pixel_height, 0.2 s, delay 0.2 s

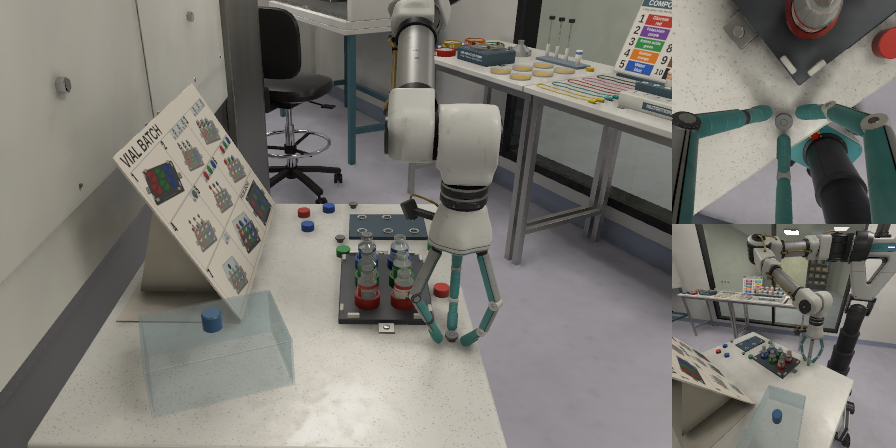R 159 521 696, 0 100 0, 94 0 33, 28, tips 0 -20 200, 17 10 200, -18 10 200. Base. Camera 536, -1 45 90, 100 1 0

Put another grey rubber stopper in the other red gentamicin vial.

R451331014500500500489t500505500i495497500m505498500 B500500500
